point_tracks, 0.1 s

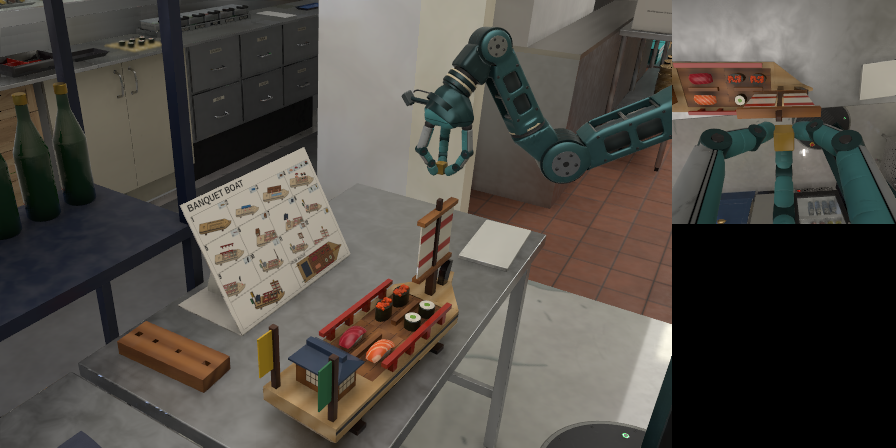R 210 -113 1242, -3 88 48, 92 -16 35, 17, tips 0 -19 152, 16 9 152, -12 7 151. Base. Camera 831, 2 -89 -46
0: (448.8, 106.8, 1.185)
1: (433.5, 166.9, 1.236)
2: (449.9, 164.4, 1.249)
3: (0.000, -0.019, 0.152)
4: (0.016, 0.009, 0.152)
5: (-0.012, 0.007, 0.151)
base: (0.000, 0.000, 0.000)

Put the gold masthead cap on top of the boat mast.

0: (448.7, 108.9, 1.185)
1: (436.7, 168.4, 1.239)
2: (446.5, 166.9, 1.247)
3: (0.000, -0.013, 0.150)
4: (0.011, 0.003, 0.150)
5: (-0.010, 0.005, 0.150)
